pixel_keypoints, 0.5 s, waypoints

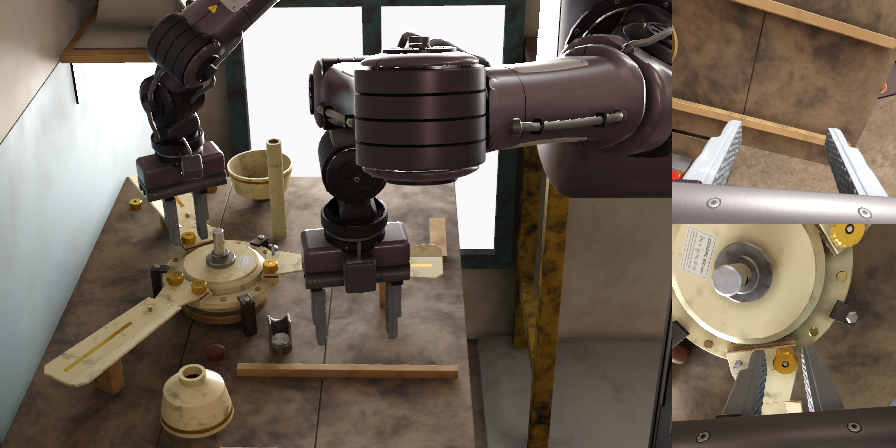R -205 12 1545, 4 86 51, -91 24 -34, 28. L 23 116 1226, 3 86 51, 99 -9 9, 67. Base. Camera 861, -3 -86 -50

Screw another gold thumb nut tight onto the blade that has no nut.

R343396500363507498342514502 L518516500558649500481660500 B500500500
